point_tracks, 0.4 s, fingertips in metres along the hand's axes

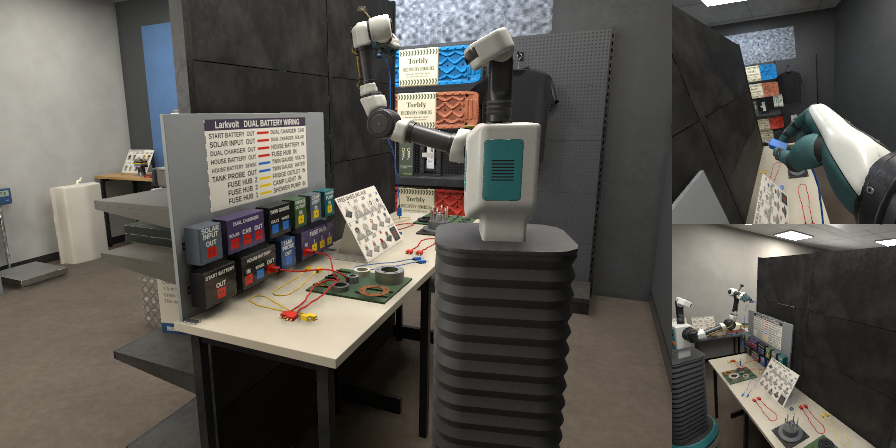R 153 -623 1809, -29 39 88, 71 -53 47, 1, tips 17 37 124, 16 60 125, 7 46 63, -10 43 56, -22 42 51. Base. Camera 1453, -2 -98 -21
0: (389.3, 29.3, 1.704)
1: (374.8, 54.3, 1.804)
2: (378.6, 52.2, 1.814)
3 thumb: (0.017, 0.037, 0.124)
4 index: (0.016, 0.060, 0.125)
5 middle: (0.007, 0.046, 0.063)
6 ring: (-0.010, 0.043, 0.056)
7 little: (-0.022, 0.042, 0.051)
base: (0.000, 0.000, 0.000)

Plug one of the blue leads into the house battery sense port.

0: (396.1, 14.3, 1.682)
1: (378.3, 37.2, 1.783)
2: (381.8, 35.1, 1.792)
3 thumb: (0.018, 0.059, 0.115)
4 index: (0.020, 0.037, 0.115)
5 middle: (0.007, 0.046, 0.062)
